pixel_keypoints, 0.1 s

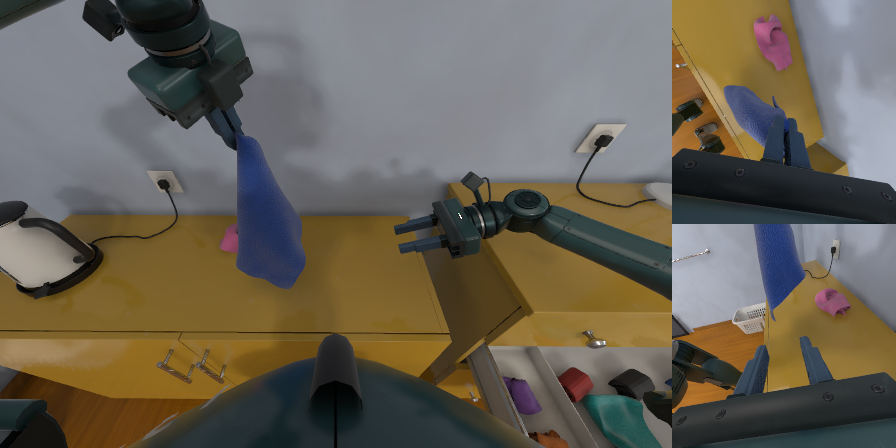R 134 28 449, -94 25 25, 1 -69 72, 40. L -152 -129 335, -1 38 92, 54 -78 33, 4. Base. Head 0 43. Camera 799, 0 -73 -68

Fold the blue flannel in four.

R630498500 L344240506403365500393376507 B500500500 E500500
